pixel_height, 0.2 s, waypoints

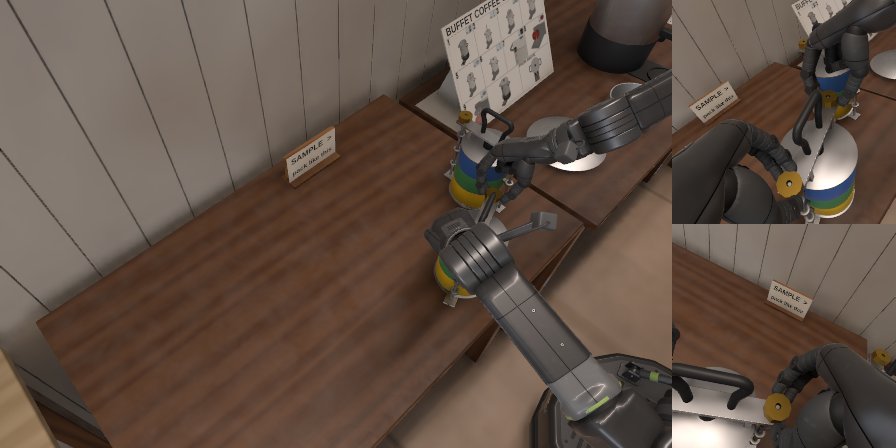R 285 698 578, -21 95 -22, -73 0 68, 24, tips 8 27 123, 24 66 125, 8 66 125, -10 43 56, -22 42 51. L 216 695 449, 33 94 11, 30 1 -95, 21, tips 15 -28 124, 24 -64 126, 6 -63 125, -10 -43 56, -22 -42 50. Base. Camera 883, -1 81 59, 100 1 0

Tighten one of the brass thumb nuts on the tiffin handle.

R493192184500500500515t504492501i500509500m499510500r500498504l501499503 L468249189500500500485t502487496i497512496m500504499r500500499l500500500 B500500500
